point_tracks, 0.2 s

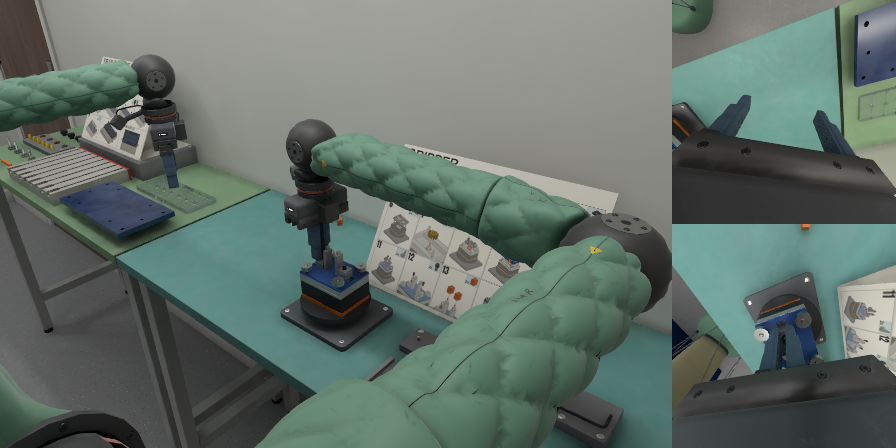R -30 52 1006, 5 89 45, 77 -32 55, 7. L -356 -108 1169, 5 89 46, -29 -43 86, 88. Camera 1487, -5 -89 -46
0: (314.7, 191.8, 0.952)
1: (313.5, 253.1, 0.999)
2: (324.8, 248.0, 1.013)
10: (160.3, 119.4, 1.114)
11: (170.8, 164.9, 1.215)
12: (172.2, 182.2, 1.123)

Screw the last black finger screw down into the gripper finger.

0: (315.8, 191.7, 0.951)
1: (315.4, 251.2, 1.004)
2: (325.6, 249.0, 1.009)
